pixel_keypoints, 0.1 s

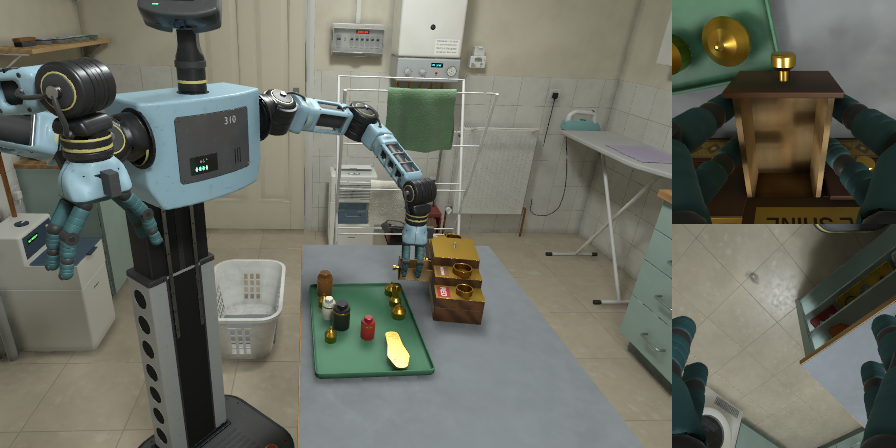R -324 34 665, -4 91 41, 60 -31 73, 112, tips 19 -66 131, 19 66 131, -19 66 131, -19 -66 131. L 209 117 1313, -4 91 41, 11 -40 91, 52, tips 19 34 131, 19 -35 131, -19 -34 131, -19 34 131. Base. Camera 707, 4 -91 -41

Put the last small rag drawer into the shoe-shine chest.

R257413500 L585504499579554494580570504t500484497i500526494m500526494r500476494 B500500500
